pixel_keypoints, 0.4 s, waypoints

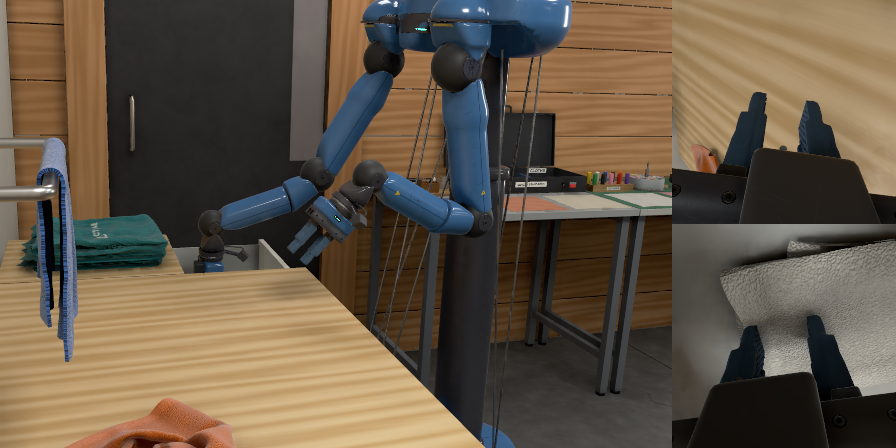R -351 209 2141, -8 94 34, -36 -35 87, 38. L -77 62 1655, -68 74 -5, 67 64 39, 29. Base. Camera 1384, 4 -97 -23

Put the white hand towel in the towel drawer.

R375552500377618500372604500 L501480500 B500500500
